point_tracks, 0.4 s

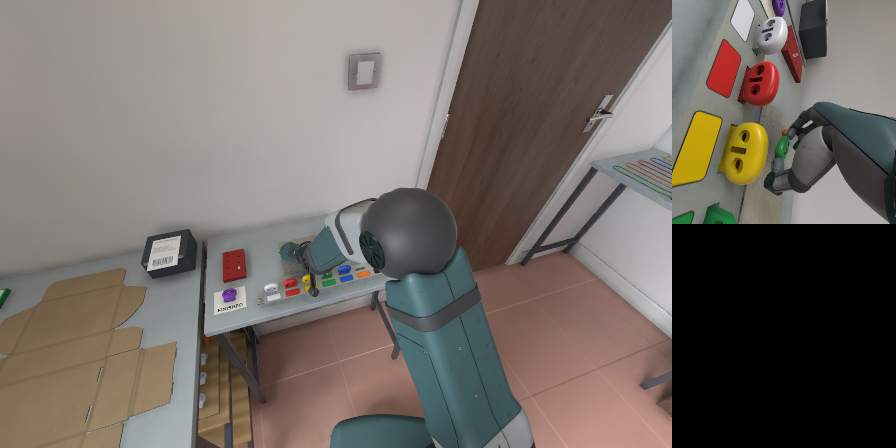R -103 99 854, 21 17 96, -93 -25 25, 21, tips 17 21 106, 17 71 108, 6 44 70. Base. Head 7 44. Camera 683, 0 -72 -69
0: (286.8, 252.4, 0.738)
1: (307.7, 257.0, 0.849)
2: (295.6, 253.2, 0.859)
3: (0.017, 0.021, 0.106)
4: (0.017, 0.071, 0.108)
5: (0.006, 0.044, 0.070)
base: (0.000, 0.000, 0.000)
head: (0.124, 0.767)

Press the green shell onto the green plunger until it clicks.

0: (296.6, 231.6, 0.760)
1: (307.0, 258.3, 0.845)
2: (302.3, 253.0, 0.859)
3: (0.017, 0.023, 0.106)
4: (0.017, 0.067, 0.106)
5: (0.006, 0.044, 0.067)
